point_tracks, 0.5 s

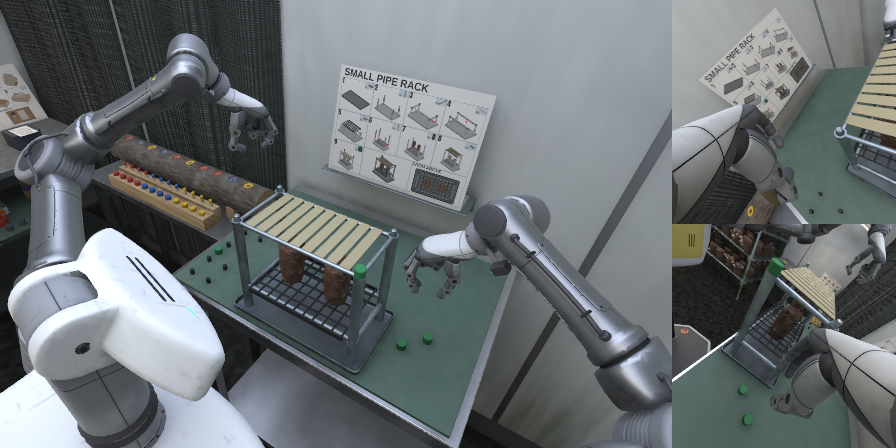R 188 131 769, -4 80 60, -89 -30 34, 33, tips 15 26 134, 26 75 135, 7 76 136, -11 43 71. L -196 -178 901, -4 80 60, -87 26 -41, 20, tips 16 -26 122, 17 -76 124, 7 -47 80, -11 -43 71. Base. Camera 745, 4 -80 -60
0: (440.0, 241.9, 0.697)
1: (440.7, 292.3, 0.760)
2: (415.1, 283.0, 0.778)
3: (0.015, 0.026, 0.134)
4: (0.026, 0.075, 0.135)
5: (0.007, 0.076, 0.136)
6: (-0.011, 0.043, 0.071)
10: (247.9, 97.3, 0.830)
11: (244.4, 149.3, 0.893)
12: (260.6, 146.3, 0.910)
13: (0.016, -0.026, 0.122)
14: (0.017, -0.076, 0.124)
15: (0.007, -0.047, 0.080)
16: (-0.011, -0.043, 0.071)
base: (0.000, 0.000, 0.000)

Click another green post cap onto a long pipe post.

0: (444.6, 276.6, 0.771)
1: (444.6, 320.5, 0.832)
2: (421.9, 310.0, 0.854)
5: (0.007, 0.075, 0.136)
6: (-0.011, 0.044, 0.071)
10: (248.1, 97.5, 0.830)
11: (244.5, 149.5, 0.893)
12: (260.7, 146.5, 0.910)
13: (0.016, -0.025, 0.122)
